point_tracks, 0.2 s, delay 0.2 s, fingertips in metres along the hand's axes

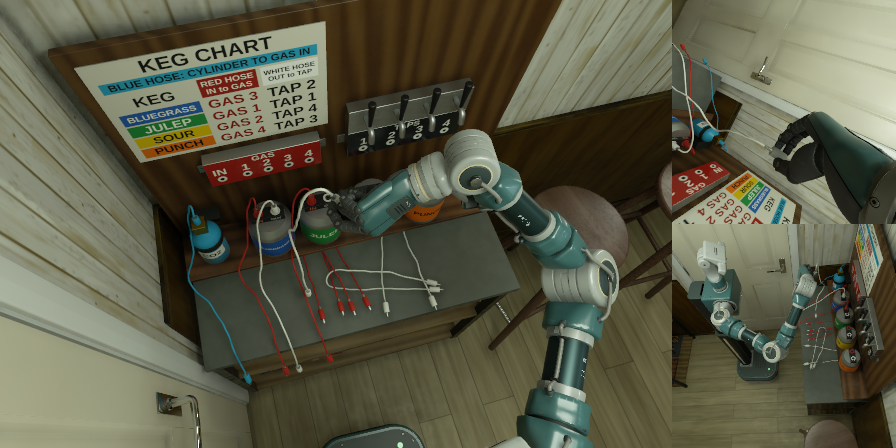R 9 -36 762, -73 -24 64, -45 88 -18, 10, tips 15 35 124, 24 59 125, 6 59 125, -10 43 56, -22 42 51. Base. Camera 2057, 0 -42 -91
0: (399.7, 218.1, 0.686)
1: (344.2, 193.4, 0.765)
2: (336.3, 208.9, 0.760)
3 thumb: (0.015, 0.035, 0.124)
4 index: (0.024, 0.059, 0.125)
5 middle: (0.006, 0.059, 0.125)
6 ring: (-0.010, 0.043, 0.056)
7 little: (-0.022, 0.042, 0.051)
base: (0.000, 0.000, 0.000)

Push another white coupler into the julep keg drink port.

0: (433.3, 246.4, 0.676)
1: (365.8, 222.5, 0.741)
2: (361.7, 234.0, 0.738)
3 thumb: (0.017, 0.059, 0.114)
4 index: (0.022, 0.047, 0.121)
5 middle: (0.006, 0.048, 0.120)
6 ring: (-0.011, 0.042, 0.056)
